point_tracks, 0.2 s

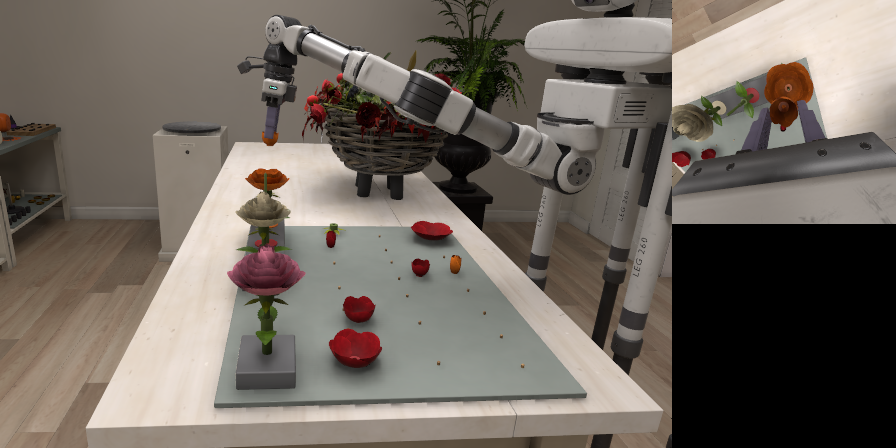R -154 -218 1211, -18 93 34, 3 -34 94, 38. Base. Camera 1381, 4 -94 -33
0: (276.7, 78.6, 1.171)
1: (267.9, 132.5, 1.184)
2: (271.6, 128.5, 1.238)
base: (0.000, 0.000, 0.000)

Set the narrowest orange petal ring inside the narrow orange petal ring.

0: (278.3, 85.8, 1.214)
1: (268.2, 137.4, 1.228)
2: (274.5, 133.6, 1.282)
